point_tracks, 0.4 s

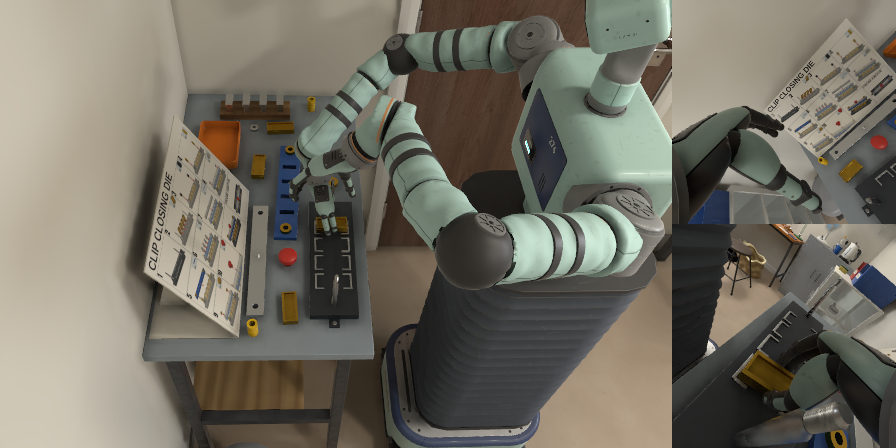R -11 -1 1462, 14 60 79, 4 79 -61, 28, tips 11 18 104, 20 58 105, 5 58 105. L -21 -55 1061, -5 61 79, 100 0 6, 81, tips 13 10 103, 18 -89 104, 3 -90 105. Base. Camera 1195, 5 -61 -79
0: (322.5, 191.1, 1.368)
1: (330.1, 214.8, 1.477)
2: (330.8, 230.4, 1.448)
3: (0.011, 0.018, 0.104)
4: (0.020, 0.058, 0.105)
5: (0.005, 0.058, 0.105)
10: (325.5, 143.0, 0.967)
11: (351.4, 191.8, 1.064)
12: (294.6, 191.7, 1.058)
13: (0.013, 0.010, 0.103)
14: (0.018, -0.089, 0.104)
15: (0.003, -0.090, 0.105)
base: (0.000, 0.000, 0.000)

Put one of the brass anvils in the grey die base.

0: (322.8, 192.9, 1.373)
1: (330.3, 218.8, 1.478)
2: (330.8, 229.6, 1.457)
3: (0.015, 0.047, 0.094)
4: (0.018, 0.044, 0.101)
5: (0.005, 0.043, 0.099)
10: (325.9, 143.0, 0.966)
11: (351.6, 191.8, 1.064)
12: (294.8, 191.7, 1.058)
